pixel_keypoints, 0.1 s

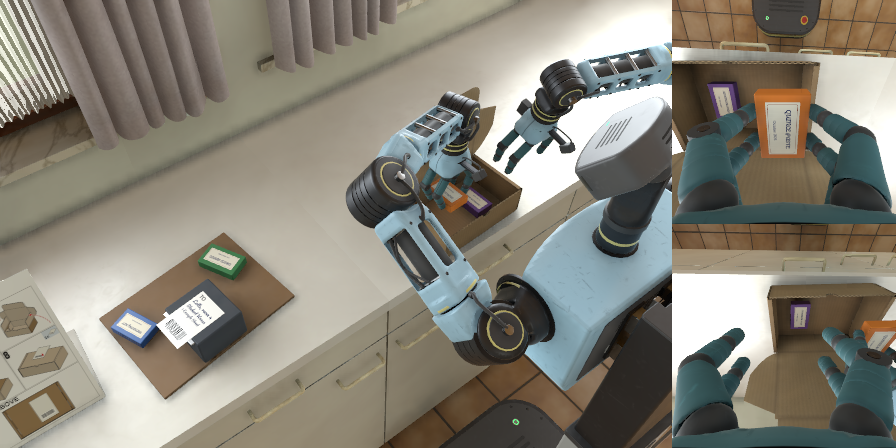R 397 -154 1320, -10 48 87, -81 47 -35, 81, tips 19 -49 131, 19 48 131, -19 48 131, -19 -48 131. L 242 -68 1337, 4 66 75, -80 47 -37, 46, tips 19 30 131, 19 -33 131, -19 -32 131, -19 30 131. Base. Camera 1119, -5 -65 -76

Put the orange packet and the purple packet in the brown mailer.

R703341500697379499666406501t500499500i500500500m500500500r500500500 L615406544601470544618455539t500486497i500523494m500526492r500476493 B500500500
